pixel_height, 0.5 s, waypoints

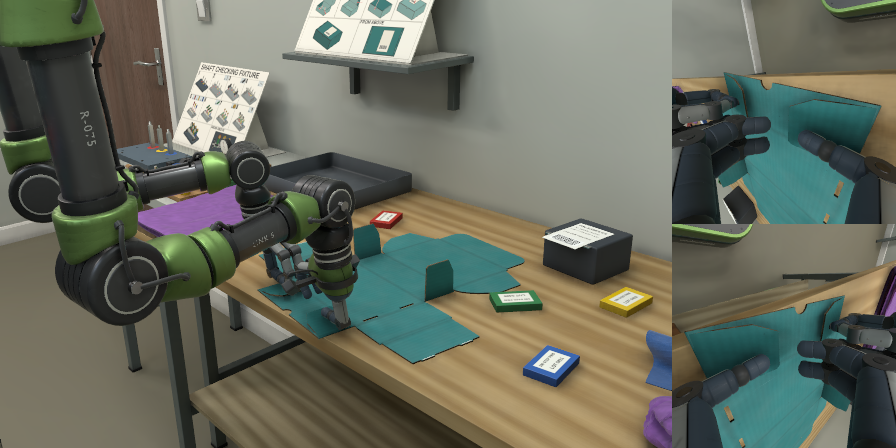R -52 551 1082, -24 77 59, -49 -62 62, 27, tips 0 -23 129, 12 21 131, -12 21 131. L -102 550 1161, 43 77 -48, -34 62 70, 26, tips 0 23 130, 12 -21 131, -12 -21 131. Base. Camera 575, -1 35 94, 100 4 0

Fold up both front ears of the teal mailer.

R333297058494500501501t500499501i500501499m500501499 L277258058502500507501t500501500i500499499m500499499 B500500500
